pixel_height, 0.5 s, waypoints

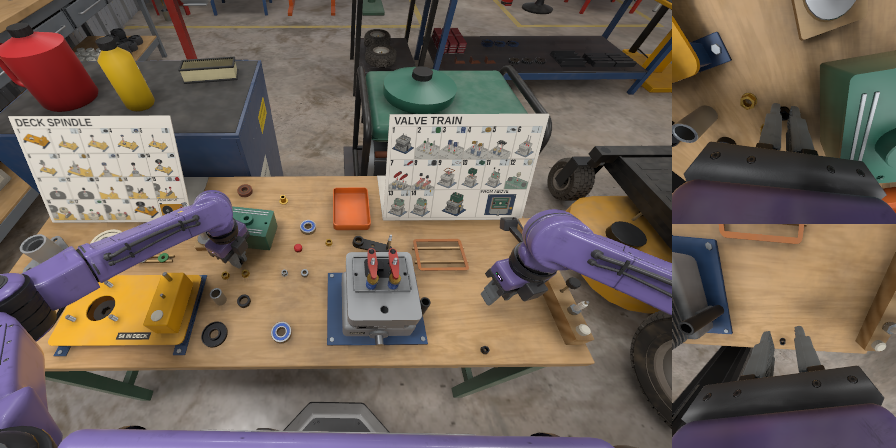R 336 583 250, 0 100 0, 97 0 26, 31. L -263 696 397, 0 100 0, 46 0 89, 13. Base. Camera 715, 0 80 60, 100 0 0

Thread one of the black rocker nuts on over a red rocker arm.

L248251084500453500487 B500500500
